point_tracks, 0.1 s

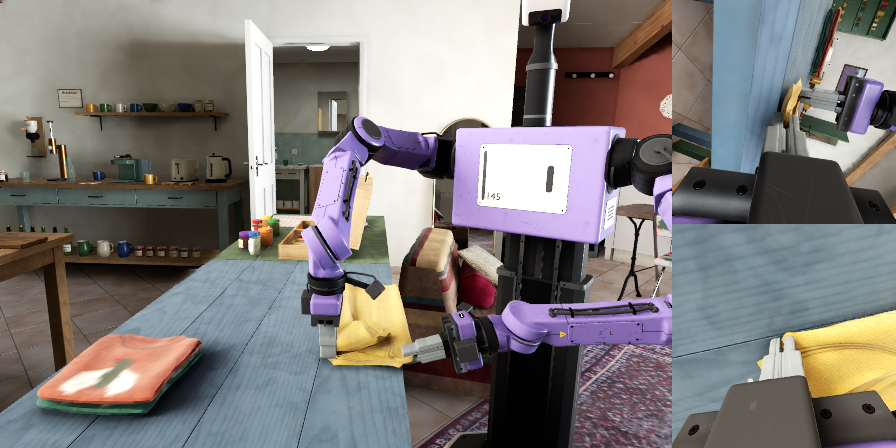R -14 233 825, 1 96 28, 9 -28 96, 3. L 134 237 814, -97 25 5, -26 -95 -19, 4. Base. Camera 1197, 0 -98 -19
0: (326.5, 289.1, 0.791)
1: (326.9, 352.1, 0.814)
2: (328.2, 345.3, 0.836)
10: (472.8, 337.2, 0.808)
11: (406.7, 346.8, 0.812)
12: (409.8, 358.8, 0.816)
base: (0.000, 0.000, 0.000)

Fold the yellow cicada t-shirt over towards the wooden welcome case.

0: (326.3, 289.1, 0.791)
1: (326.9, 351.6, 0.815)
2: (328.0, 345.7, 0.834)
10: (472.4, 336.0, 0.807)
11: (406.3, 345.7, 0.811)
12: (409.4, 357.9, 0.815)
